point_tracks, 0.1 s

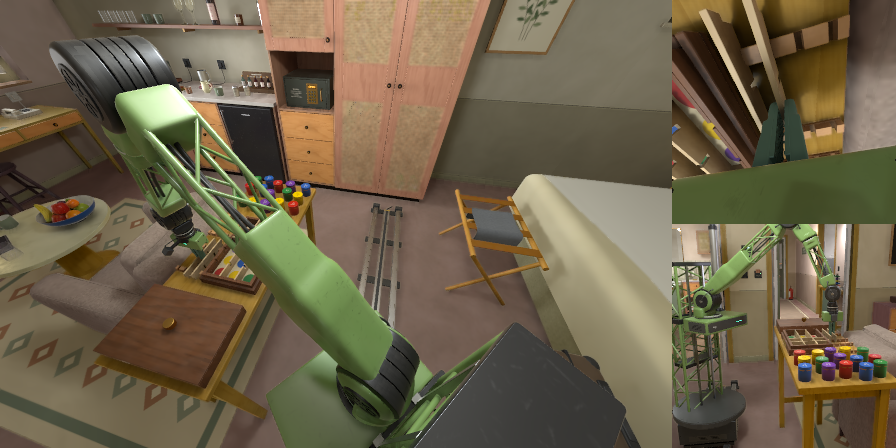R -544 137 911, 0 72 70, -97 -17 16, 5. Base. Camera 754, 0 -72 -70
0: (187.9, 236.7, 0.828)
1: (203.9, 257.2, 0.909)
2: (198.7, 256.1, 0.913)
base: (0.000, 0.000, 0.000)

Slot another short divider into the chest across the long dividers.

0: (186.4, 234.5, 0.819)
1: (202.2, 255.3, 0.901)
2: (197.9, 254.4, 0.904)
